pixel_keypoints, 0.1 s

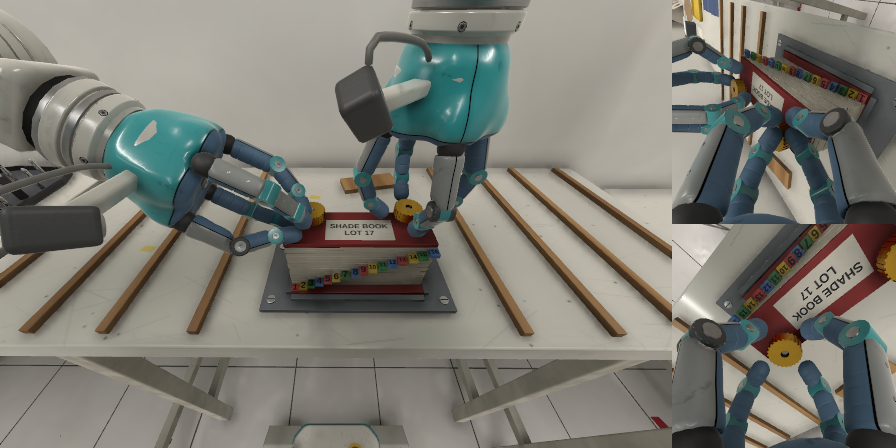R 72 -17 218, 0 73 68, -3 -68 73, 39, tips 0 -26 123, 26 0 123, 0 26 123, -26 0 123. L -39 -4 205, 83 40 39, -31 91 -28, 9, tips 0 11 123, 11 0 123, 0 -11 123, -11 0 122. Base. Head 0 43. Camera 233, 0 -73 -68

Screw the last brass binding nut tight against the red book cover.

R615242504595498517552449490t500500500i500500500m500500500r501500500 L310401528452517530461489519t500500500i500500500m500508497r495500502 B500500500 E500500
